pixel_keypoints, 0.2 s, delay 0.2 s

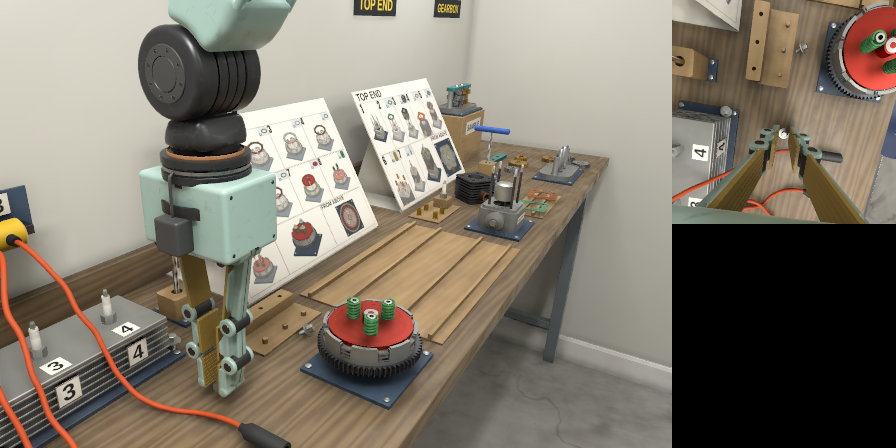R -136 170 629, -2 93 36, 85 21 -48, 19. Camera 1250, 2 -93 -36

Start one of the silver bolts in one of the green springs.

R379577500378709493391717507
